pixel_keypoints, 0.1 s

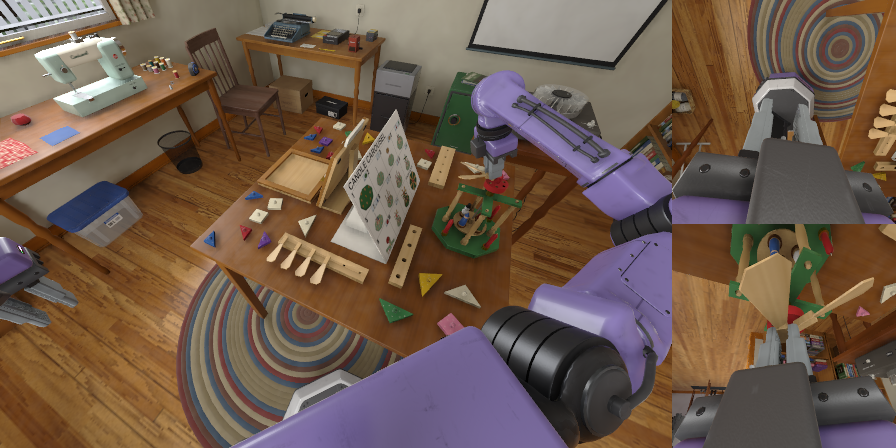R 404 -136 621, 43 56 71, -9 -75 65, 11. L -443 130 377, 0 62 78, 61 -63 49, 27. Base. Camera 1427, 0 -62 -79

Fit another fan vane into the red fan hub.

R656363503657424506653416498 L133569500 B500500500
